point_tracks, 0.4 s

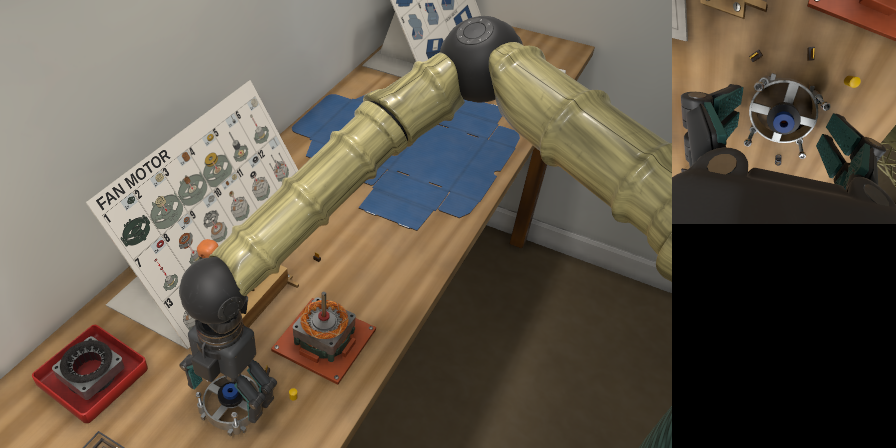R -162 257 1018, -1 74 67, 86 35 -37, 102. Camera 921, 0 -74 -68
0: (221.5, 341.9, 0.937)
1: (198.7, 373.0, 1.040)
2: (262.3, 408.3, 0.995)

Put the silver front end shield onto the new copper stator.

0: (223.6, 351.7, 0.954)
1: (200.9, 381.9, 1.057)
2: (263.4, 416.9, 1.012)
